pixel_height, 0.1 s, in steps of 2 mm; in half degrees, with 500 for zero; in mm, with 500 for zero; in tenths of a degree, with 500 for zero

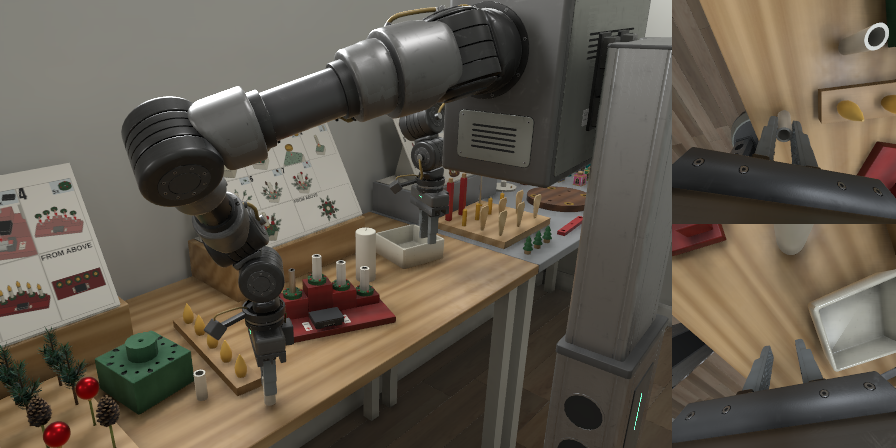R 218 540 1315, 0 100 0, -34 0 94, 32. L -126 607 822, 0 100 0, -28 0 96, 19. Base. Camera 1432, -1 36 93, 100 2 0

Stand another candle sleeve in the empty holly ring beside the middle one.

R427235446 L267370423500500500481
